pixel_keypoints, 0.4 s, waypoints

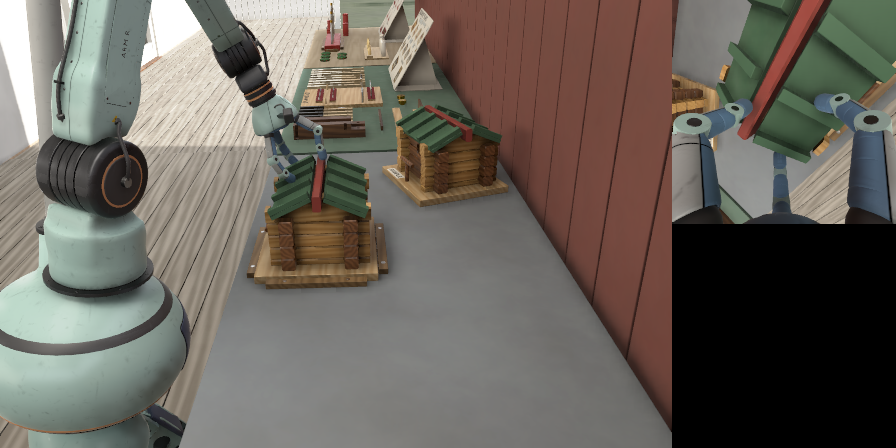R -73 -122 1264, 46 81 36, -89 41 21, 82, tips 0 -48 146, 45 20 146, -46 20 146. Base. Camera 604, -5 -90 -43

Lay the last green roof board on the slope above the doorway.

R436333498492389497438428501t500489501i509510500m493510500 B500501500
